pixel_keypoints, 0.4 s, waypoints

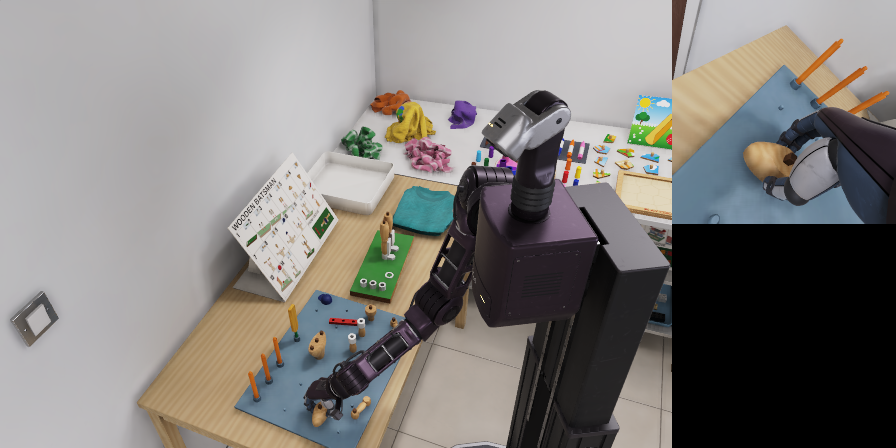R -38 473 1489, 8 77 63, -88 -24 40, 28, tips 13 21 104, 20 61 105, 6 61 105, -9 35 47, -18 35 43. Base. Camera 1335, -8 -77 -63

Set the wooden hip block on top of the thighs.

R495649530505696531493691526t502518494i499490498m500491497r500500500l501499501 B500500500
